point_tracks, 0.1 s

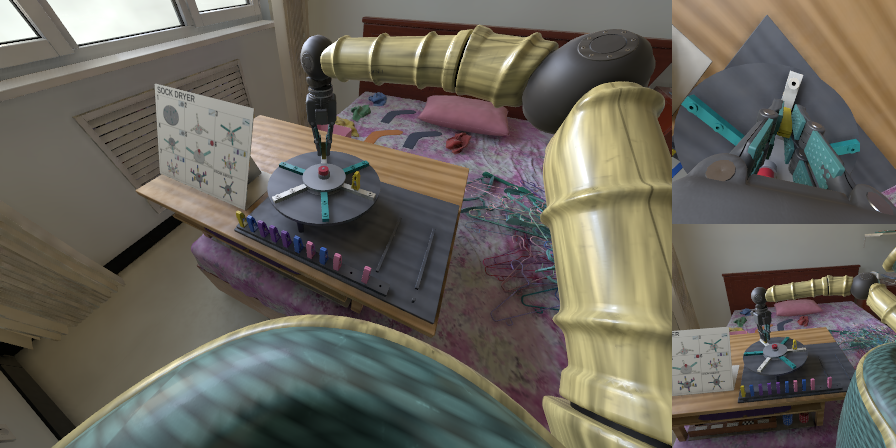R -39 -244 709, 0 65 76, 100 -3 2, 13. Camera 524, 0 -65 -76
0: (320.6, 106.2, 0.617)
1: (317.4, 145.9, 0.709)
2: (327.9, 145.7, 0.709)

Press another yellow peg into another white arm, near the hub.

0: (320.6, 106.0, 0.618)
1: (314.9, 145.8, 0.708)
2: (330.1, 145.6, 0.709)
